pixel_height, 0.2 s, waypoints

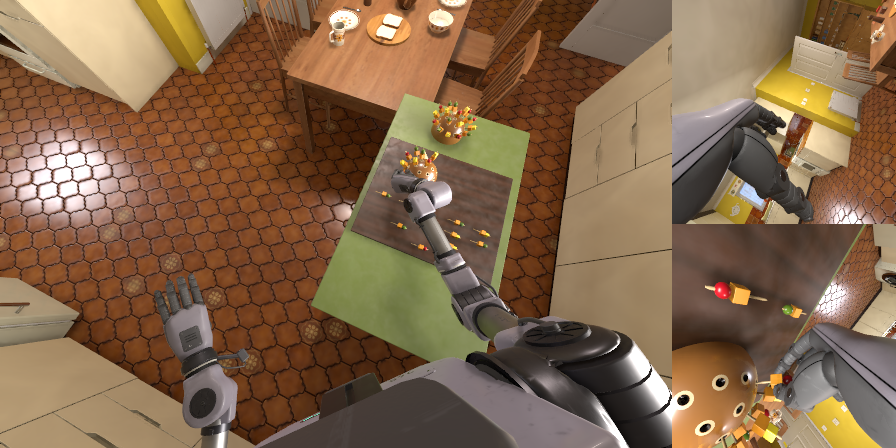R 262 757 456, 22 38 90, -82 57 -4, 0, tips 13 36 123, 21 58 125, 5 45 62, -12 43 56, -28 41 51. L -355 580 -4, -63 61 49, -1 62 -78, 96, tips 15 12 123, 26 -105 124, 5 -106 125, -16 -106 122, -40 -102 103. Base. Camera 840, 0 95 31, 100 0 0

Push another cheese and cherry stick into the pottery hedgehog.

R405173079500500500499t506523490i498476488m500500500r500500500l500500500 L191299261m500500500
